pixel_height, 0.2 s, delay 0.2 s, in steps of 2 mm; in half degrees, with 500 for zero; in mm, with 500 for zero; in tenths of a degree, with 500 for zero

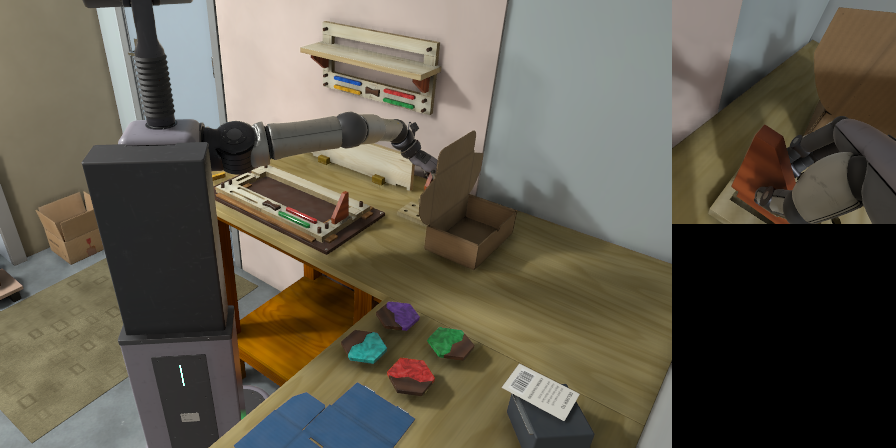R 308 773 1516, 27 91 30, 76 0 -65, 9, tips 13 26 104, 18 47 106, 4 48 105, -11 48 102. Base. Camera 1728, 0 53 85, 100 -1 0

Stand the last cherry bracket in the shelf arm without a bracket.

R410169495497515504491t501516495i499490496m500497499r500498499 B500500500
